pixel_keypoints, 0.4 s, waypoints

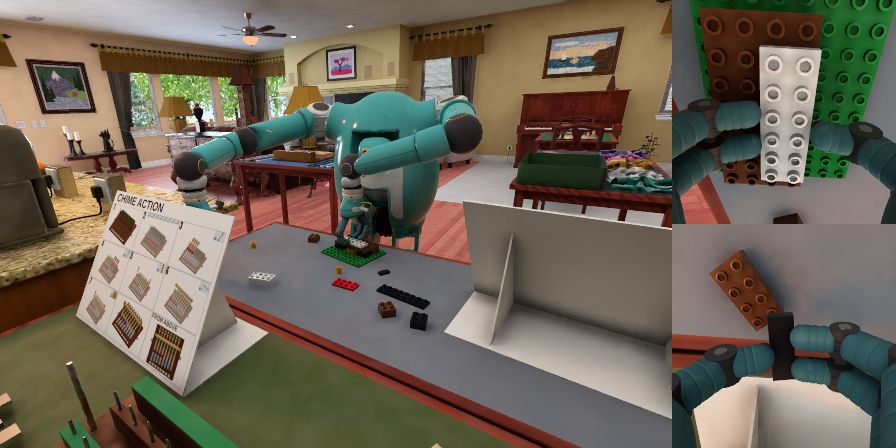R -349 80 901, 4 94 33, 89 11 -44, 9, tips 0 -15 129, 12 12 131, -12 12 131. L 53 57 1036, 3 93 36, -71 27 -65, 29, tips 0 24 128, 12 -21 130, -12 -21 130. Base. Camera 436, -4 -94 -33

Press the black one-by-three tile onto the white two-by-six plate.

R361479500366543498372545503t500510493i500494497m500492496 L515470499513528505519522494t500485495i500512496m500512496 B500500500
